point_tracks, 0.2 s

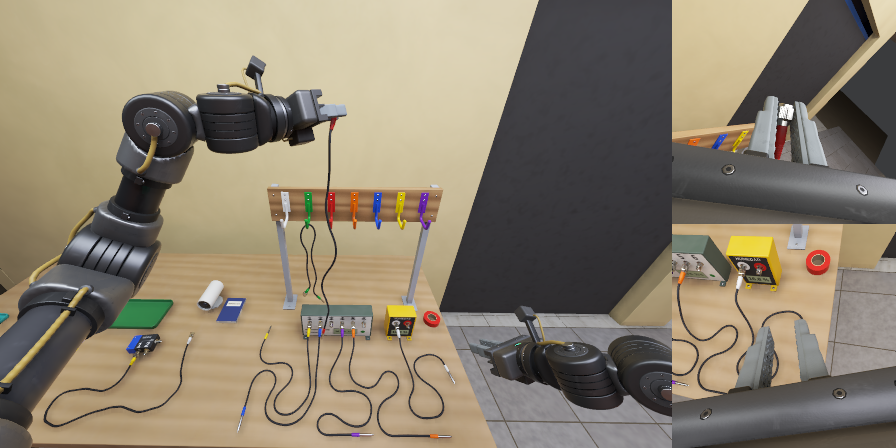R 346 293 591, -23 26 94, 94 -17 28, 22. L 0 -214 475, 72 -34 60, 65 2 -76, 14. Base. Head 0 31. Camera 787, 0 -85 -52
0: (527.7, 358.2, 0.479)
1: (472.6, 347.9, 0.586)
2: (486.2, 342.5, 0.597)
10: (281.7, 116.8, 0.402)
11: (340.8, 109.0, 0.462)
12: (329.4, 114.7, 0.488)
base: (0.000, 0.000, 0.000)
head: (-0.001, 0.549)

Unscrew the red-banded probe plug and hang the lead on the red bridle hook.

0: (527.8, 358.1, 0.479)
1: (472.6, 347.9, 0.586)
2: (486.2, 342.5, 0.597)
10: (284.9, 90.9, 0.391)
11: (342.7, 82.6, 0.450)
12: (336.0, 87.3, 0.466)
head: (-0.004, 0.551)
